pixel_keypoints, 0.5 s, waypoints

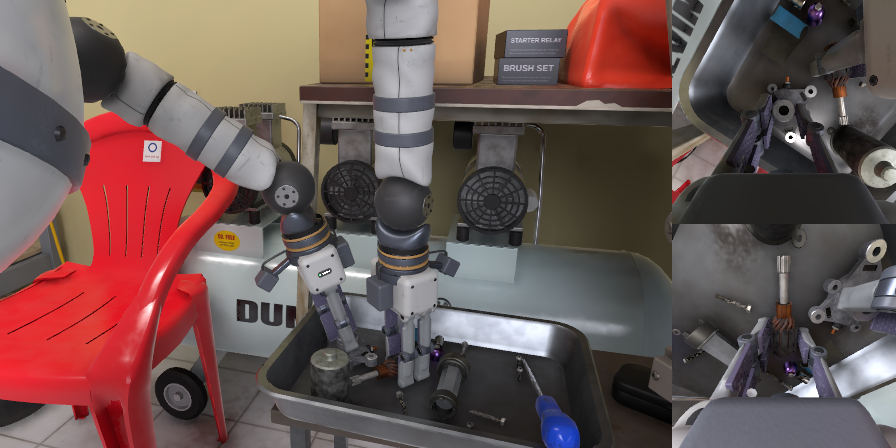R 92 187 702, 5 93 37, -48 -30 82, 35. L 11 155 741, 31 87 38, 29 29 -91, 30. Camera 411, 0 -96 -30

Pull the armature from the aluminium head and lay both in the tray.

R566581496580717491552681501 L478552498511674489499642506
